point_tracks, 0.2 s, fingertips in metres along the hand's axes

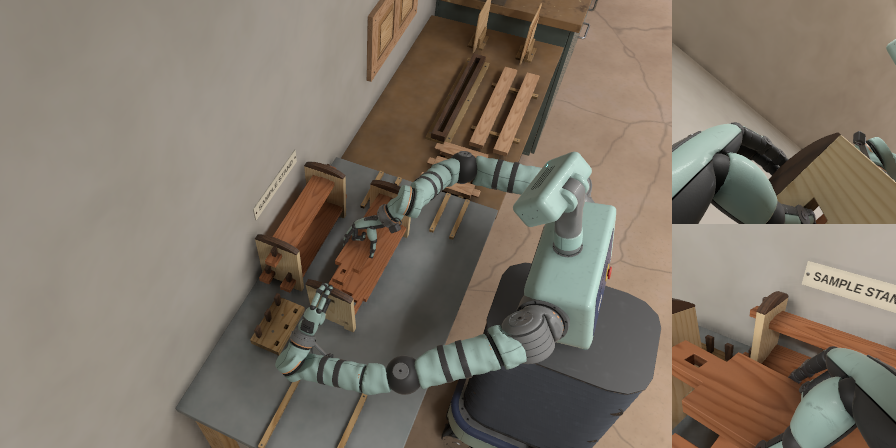R 61 69 1662, -21 89 41, -89 -35 29, 45, tips 12 0 105, 12 78 105, 5 37 53. L -18 177 1554, 48 -74 47, 5 56 82, 37, tips 11 -13 105, 16 -63 105, 3 -63 105. Base. Camera 2363, -3 -60 -80
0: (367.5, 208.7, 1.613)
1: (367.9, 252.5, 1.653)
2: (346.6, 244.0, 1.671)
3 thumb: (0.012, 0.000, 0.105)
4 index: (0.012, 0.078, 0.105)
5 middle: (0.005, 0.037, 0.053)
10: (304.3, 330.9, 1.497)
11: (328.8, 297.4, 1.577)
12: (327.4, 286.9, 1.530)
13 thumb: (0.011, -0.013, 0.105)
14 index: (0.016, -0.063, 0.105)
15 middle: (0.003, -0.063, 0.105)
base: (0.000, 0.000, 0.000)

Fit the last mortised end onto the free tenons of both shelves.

0: (369.0, 204.9, 1.613)
1: (366.5, 248.2, 1.652)
2: (349.9, 241.6, 1.666)
3 thumb: (0.015, 0.038, 0.100)
4 index: (0.016, 0.040, 0.100)
5 middle: (0.005, 0.037, 0.054)
10: (306.3, 329.5, 1.501)
11: (330.5, 294.9, 1.576)
12: (329.5, 287.0, 1.541)
13 thumb: (0.015, -0.051, 0.092)
14 index: (0.017, -0.038, 0.097)
15 middle: (0.004, -0.050, 0.101)
